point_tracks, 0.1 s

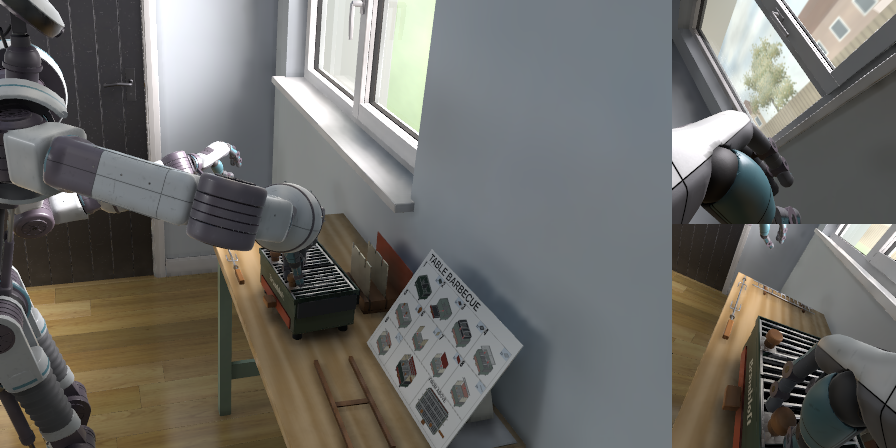R -108 134 1786, -7 90 43, 3 -43 90, 0, tips 4 45 153, 40 72 154, 9 55 87. L -352 -188 2364, 34 38 86, -41 88 -23, 24, tips 22 -36 153, 30 -80 155, 6 -81 155. Base. Camera 1053, 7 -90 -43
0: (294.8, 233.6, 1.734)
1: (292.4, 277.3, 1.777)
2: (293.0, 273.4, 1.795)
3: (0.004, 0.045, 0.153)
4: (0.040, 0.072, 0.154)
5: (0.009, 0.055, 0.087)
10: (214.0, 151.0, 2.261)
11: (228.5, 173.2, 2.359)
12: (234.3, 161.9, 2.370)
13: (0.022, -0.036, 0.153)
14: (0.030, -0.080, 0.155)
15: (0.006, -0.081, 0.155)
base: (0.000, 0.000, 0.000)

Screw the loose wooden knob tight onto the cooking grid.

0: (294.8, 233.6, 1.734)
1: (292.3, 277.2, 1.777)
2: (293.0, 273.3, 1.795)
3: (0.013, 0.050, 0.153)
4: (0.035, 0.066, 0.152)
10: (214.0, 151.0, 2.261)
11: (228.5, 173.3, 2.359)
12: (234.3, 161.9, 2.370)
14: (0.030, -0.081, 0.154)
